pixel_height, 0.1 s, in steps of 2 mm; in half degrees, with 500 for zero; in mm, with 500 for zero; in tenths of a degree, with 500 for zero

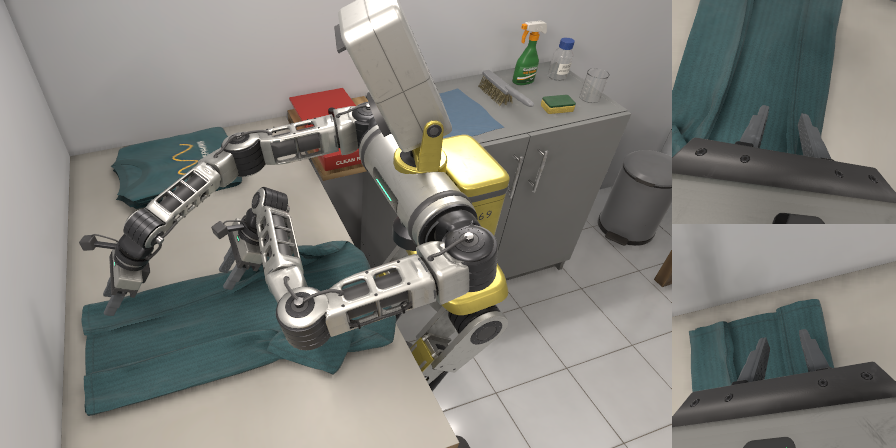R -486 882 717, -52 84 -18, -33 0 94, 43. L -247 880 785, -51 84 -18, -33 0 94, 42. Base. Camera 1748, -1 68 73, 100 1 0

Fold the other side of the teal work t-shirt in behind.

R112307422 L226276424
